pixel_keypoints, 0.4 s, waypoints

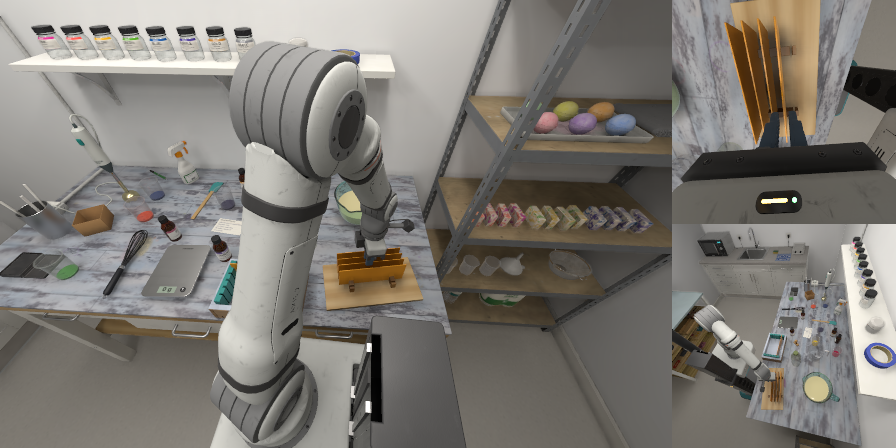R 96 102 733, -1 67 74, 11 73 -67, 13. Base. Head -84 47. Camera 757, 0 -68 -73

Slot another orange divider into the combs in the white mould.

R534530566529558557531572558
